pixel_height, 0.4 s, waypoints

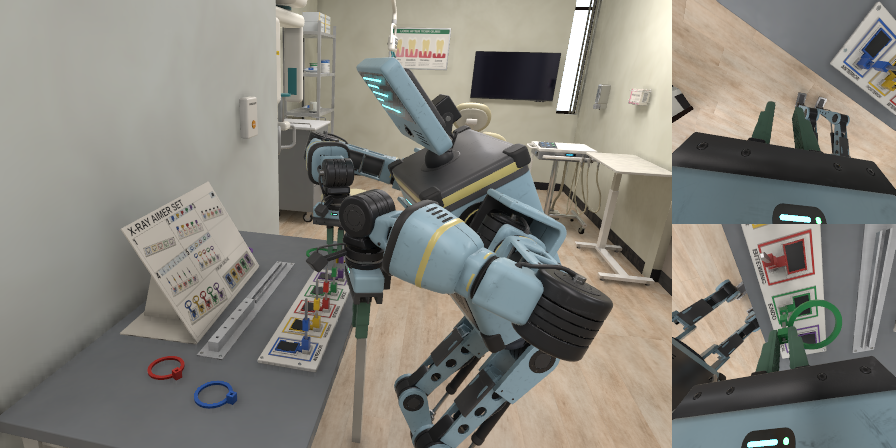R 10 463 1102, 0 100 0, -98 0 22, 13. L 54 433 691, -1 100 -1, -11 0 99, 26. Base. Camera 605, 1 33 94, 100 -3 0

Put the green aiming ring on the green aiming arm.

R334259113500500500487 L359325171 B500500500
